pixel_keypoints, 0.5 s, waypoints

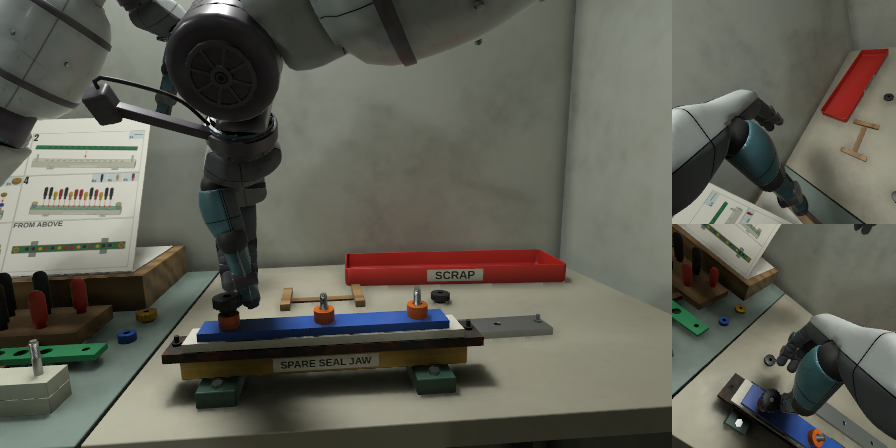R -112 67 454, 4 98 17, -18 -16 97, 40, tips 7 26 152, 34 86 155, 9 86 155. L -216 -176 639, 3 98 17, -53 16 -83, 119, tips 21 14 152, 30 -130 154, 6 -130 154. Base. Camera 242, -3 -98 -17

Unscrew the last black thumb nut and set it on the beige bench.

R378430455384607461392583454t523505501i500500500m500500500 L358218500327331500397340500 B500501501
